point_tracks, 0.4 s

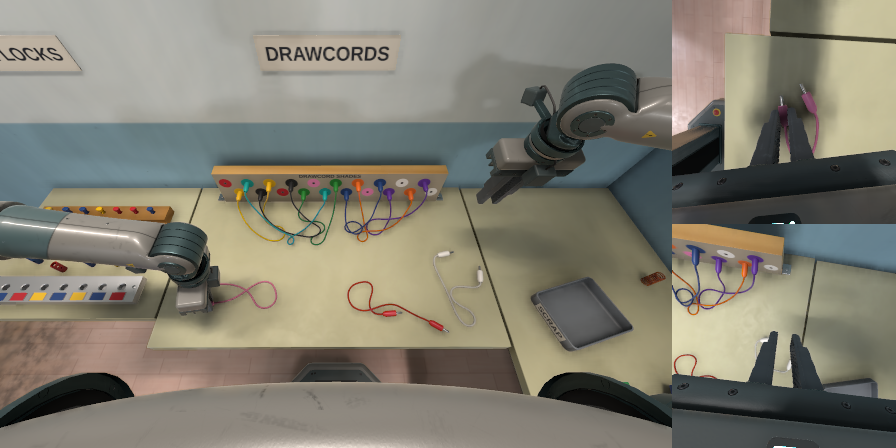R 332 -59 590, 0 37 93, 100 0 0, 20. L -309 190 652, -20 58 79, -21 -81 54, 12. Base. Head 0 56. Camera 664, 0 -56 -83
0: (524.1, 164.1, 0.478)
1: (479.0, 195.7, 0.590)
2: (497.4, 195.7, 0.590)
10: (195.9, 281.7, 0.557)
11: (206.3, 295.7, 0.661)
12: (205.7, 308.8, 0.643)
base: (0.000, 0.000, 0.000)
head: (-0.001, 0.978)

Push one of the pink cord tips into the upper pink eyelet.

0: (524.0, 164.0, 0.478)
1: (478.9, 195.7, 0.590)
2: (497.4, 195.7, 0.590)
10: (193.4, 270.5, 0.535)
11: (204.8, 288.4, 0.636)
12: (203.6, 296.8, 0.625)
